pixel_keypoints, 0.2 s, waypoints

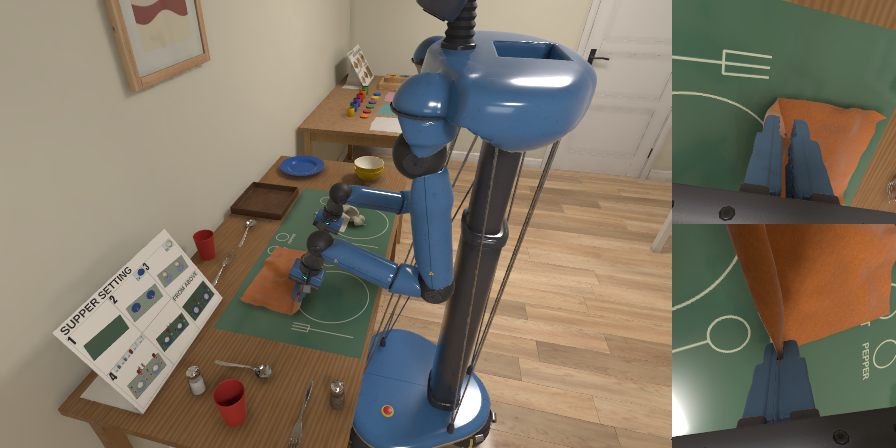R -58 63 1452, -32 73 60, -91 -40 0, 3. L -116 217 1205, -33 73 60, -91 -41 0, 11. Base. Camera 1719, -1 -83 -56

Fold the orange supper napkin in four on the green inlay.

R498493503490531502487528503 L478573504465610504471614504 B500500500
